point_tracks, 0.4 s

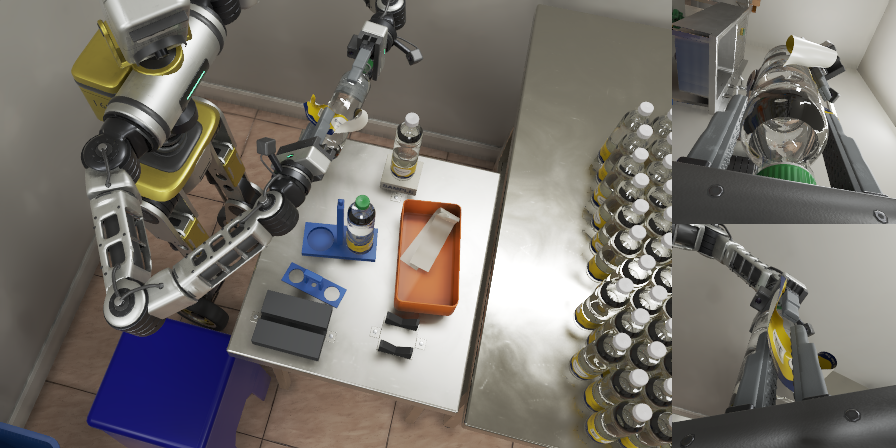R -23 -193 1163, 37 -84 39, 64 -7 -77, 13. L 33 -262 1244, -38 84 -40, 0 -43 -90, 57. Base. Camera 1393, 0 -43 -90
0: (296.0, 169.6, 1.117)
1: (316.9, 117.5, 1.176)
2: (328.1, 113.9, 1.151)
10: (374.5, 41.9, 1.291)
11: (352.9, 74.2, 1.209)
12: (351.9, 99.2, 1.279)
base: (0.000, 0.000, 0.000)

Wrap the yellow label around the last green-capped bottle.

0: (287.0, 166.5, 1.119)
1: (310.2, 116.3, 1.180)
2: (317.5, 109.7, 1.152)
10: (374.1, 41.9, 1.292)
11: (352.9, 75.7, 1.213)
12: (351.9, 97.6, 1.274)
